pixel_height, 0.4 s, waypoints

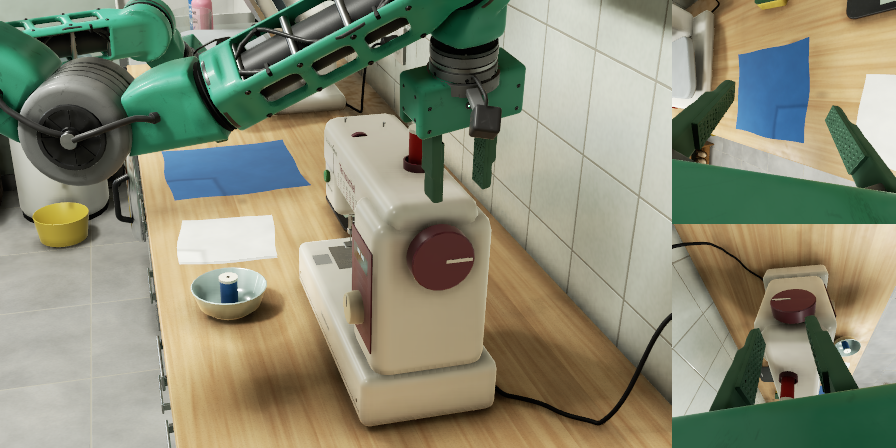R 123 374 873, 4 98 21, -92 12 -37, 45. L -202 498 1526, 36 71 61, 4 64 -77, 104. Camera 689, 0 43 90, 100 0 0

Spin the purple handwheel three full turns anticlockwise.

R469244260514524519500 L219106191
